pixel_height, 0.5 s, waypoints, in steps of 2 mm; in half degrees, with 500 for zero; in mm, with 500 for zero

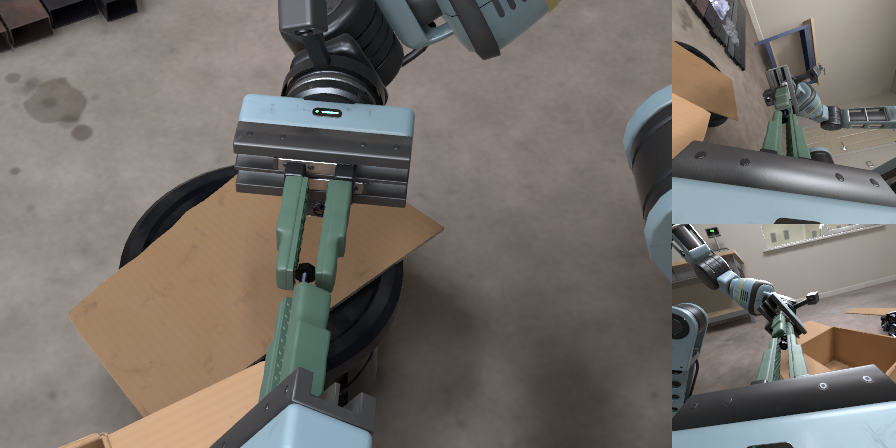R -13 522 410, -10 -1 -99, -99 -2 10, 12. L -15 523 375, 10 0 99, 49 -87 -5, 8. Camera 889, 1 76 65, 100 -1 0

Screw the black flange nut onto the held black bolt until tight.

R306265184486498364488 L302314183500500500492
